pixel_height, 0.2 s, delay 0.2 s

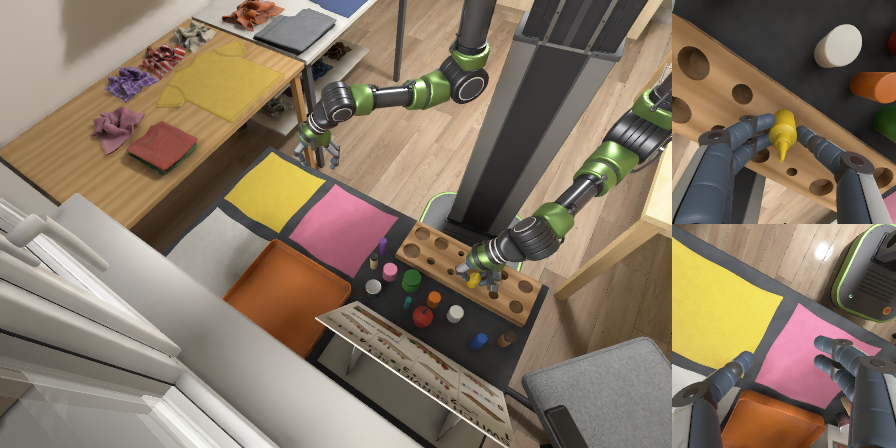R -107 838 726, 0 100 0, 100 0 -5, 65, tips 0 -42 145, 12 41 147, -12 41 147. L 312 936 384, 1 100 -1, -99 1 10, 20, tips 0 20 145, 12 -18 147, -12 -18 147. Base. Camera 1000, -6 85 52, 100 7 0

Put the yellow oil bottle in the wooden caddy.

R318161163500500500499t500500500i500500500m500500500 L473278054500500500485t500490497i500509497m500509497
